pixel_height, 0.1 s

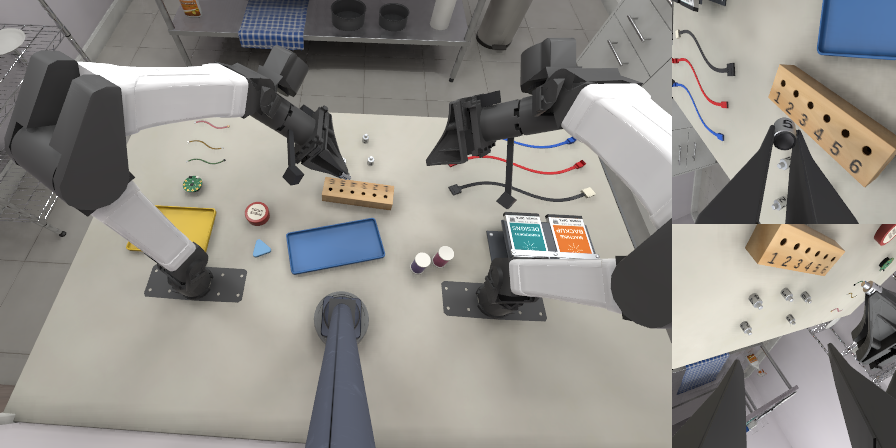R 199 478 378, -72 62 32, -66 -44 -61, 61. L 9 507 368, 75 65 -8, -66 75 -2, 15. Camera 624, 0 90 45, 100 0 0

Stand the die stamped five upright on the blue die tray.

R431161150510491511496 L339170126499499484496
